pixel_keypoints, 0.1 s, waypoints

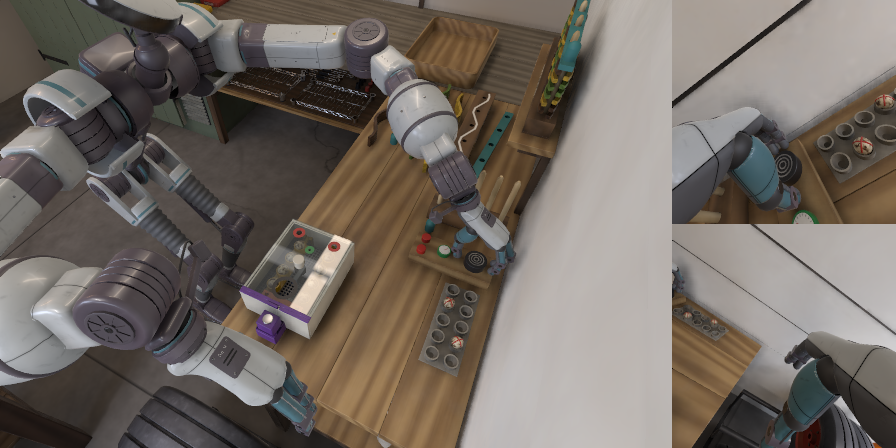R -106 243 574, 1 63 78, 90 34 -28, 119, tips 21 -14 152, 30 130 154, 6 130 155. L 351 87 982, 2 62 78, -89 -35 30, 68, tips 21 -14 153, 34 -102 155, 9 -102 154. Base. Camera 880, -2 -63 -78

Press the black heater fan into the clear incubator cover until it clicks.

R412702499389714500469779499t500500500i500500500m500500500 L652507499626543496651557503t500487500i500514500m500514500 B500500500
